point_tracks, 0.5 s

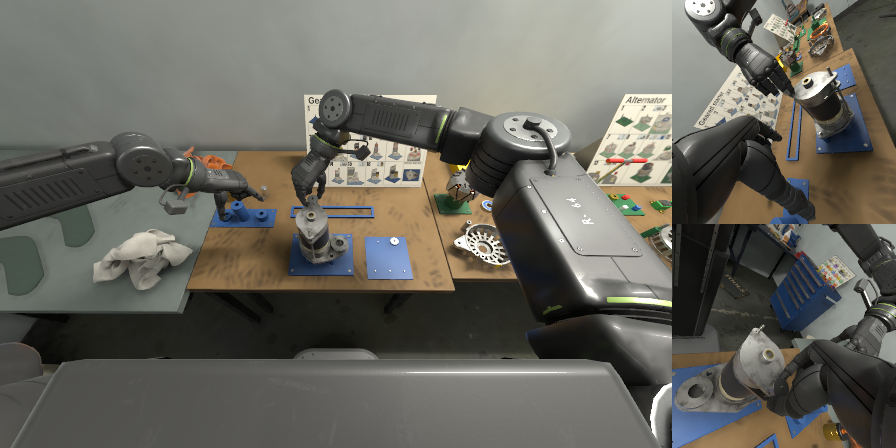R -56 -60 543, 0 56 83, -77 53 -35, 14, tips 13 21 105, 12 58 106, 5 36 62, -8 34 56, -18 33 50. L -217 -39 521, -1 56 83, -82 47 -32, 59, tips 13 9 104, 13 -87 104, 5 -37 62, -8 -34 55, -18 -33 50. Base. Head 0 56. Camera 627, 0 -56 -83
0: (306.4, 158.8, 0.443)
1: (317.3, 194.7, 0.549)
2: (306.1, 201.6, 0.537)
3: (0.013, 0.021, 0.105)
4: (0.012, 0.058, 0.106)
5: (0.005, 0.036, 0.062)
6: (-0.008, 0.034, 0.056)
7: (-0.018, 0.033, 0.050)
10: (219.7, 166.5, 0.421)
11: (224.9, 213.8, 0.508)
12: (257.3, 198.7, 0.533)
13: (0.013, 0.009, 0.104)
14: (0.013, -0.087, 0.104)
15: (0.005, -0.037, 0.062)
16: (-0.008, -0.034, 0.055)
17: (-0.018, -0.033, 0.050)
base: (0.000, 0.000, 0.000)
head: (0.000, 0.978)

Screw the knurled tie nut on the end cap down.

0: (305.9, 159.2, 0.443)
1: (315.5, 197.2, 0.545)
2: (307.5, 199.3, 0.542)
3: (0.014, 0.028, 0.103)
4: (0.014, 0.051, 0.104)
5: (0.005, 0.037, 0.058)
6: (-0.008, 0.034, 0.053)
7: (-0.017, 0.033, 0.047)
10: (219.7, 166.5, 0.421)
11: (225.0, 213.8, 0.508)
12: (257.2, 198.8, 0.533)
14: (0.013, -0.088, 0.104)
15: (0.005, -0.036, 0.061)
16: (-0.009, -0.034, 0.055)
head: (0.001, 0.976)
